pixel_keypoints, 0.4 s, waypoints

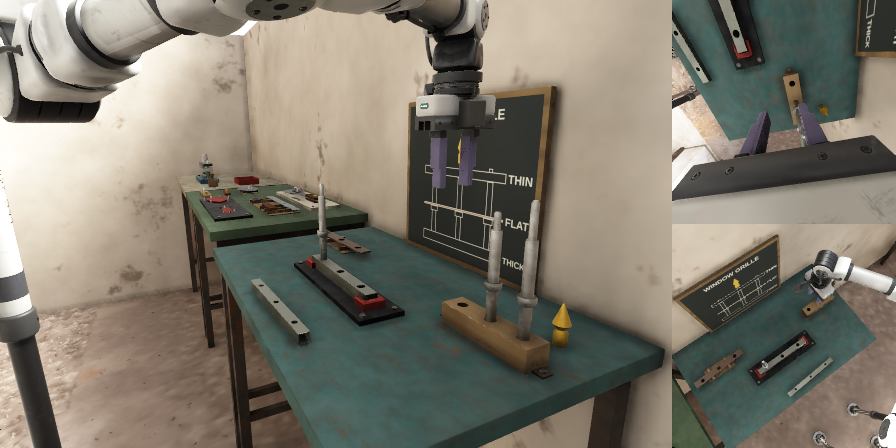R 178 -69 614, 2 97 23, 91 -12 40, 41. Base. Camera 323, -2 -97 -23

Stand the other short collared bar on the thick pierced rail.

R666325409644461409676455413 B500500500
